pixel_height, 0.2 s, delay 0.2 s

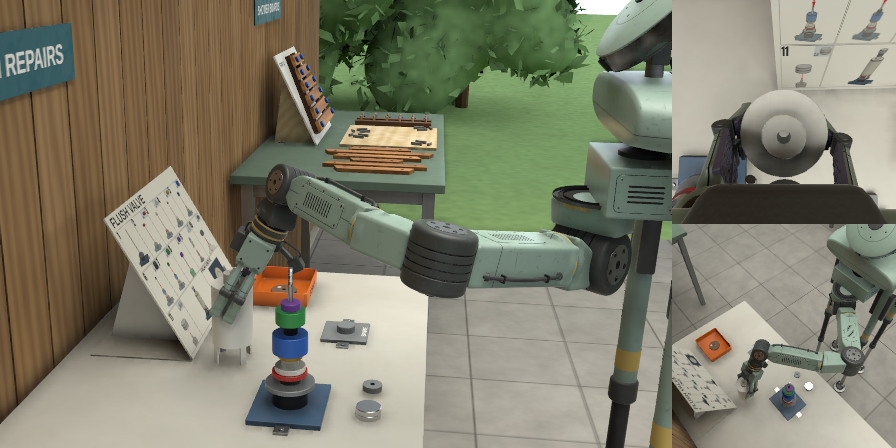R -179 576 1408, -45 89 5, 11 0 99, 73. Base. Camera 691, 1 29 96, 100 -2 0

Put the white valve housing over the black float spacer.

R233263193500500500490 B500500500
